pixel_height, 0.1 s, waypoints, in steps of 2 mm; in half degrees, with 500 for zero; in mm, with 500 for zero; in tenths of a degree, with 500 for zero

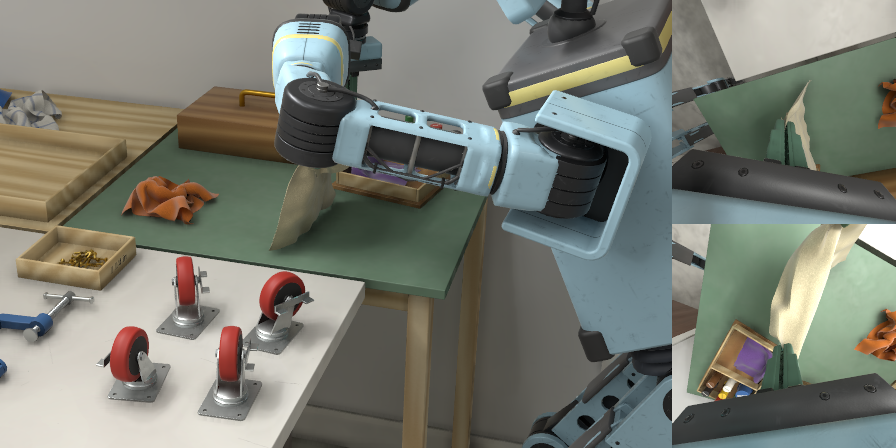R 24 686 1853, 0 100 0, -94 0 -34, 2. L -26 715 1691, -1 100 1, -70 -1 71, 2. Base. Camera 1748, 0 44 90, 100 -1 0

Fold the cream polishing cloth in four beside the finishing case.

R365095544500502500498 L332140534500496500498 B500500500
